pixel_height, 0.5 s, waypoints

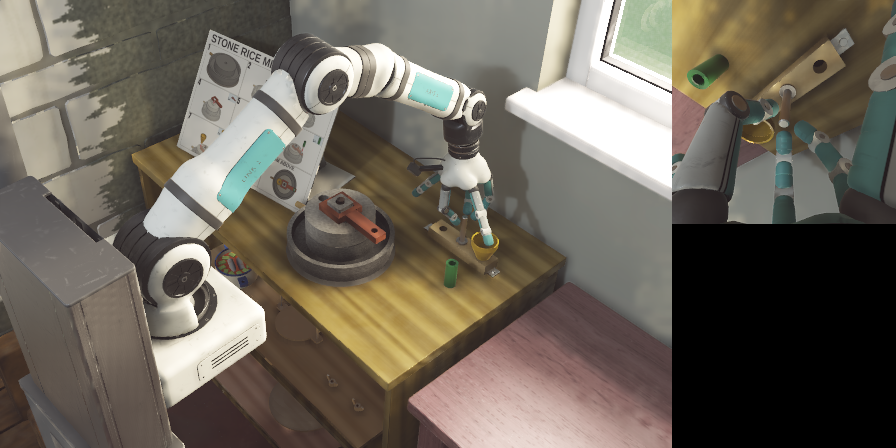R 261 1100 1296, 11 99 -9, 83 -4 56, 24, tips 0 -22 147, 113 -36 129, 11 16 147, -11 15 147, -113 -37 129. Base. Camera 1199, 0 66 76, 100 0 0

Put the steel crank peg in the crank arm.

R461232047500500500476t500509500i501499500m495493500r506491500l499500500 B500500500
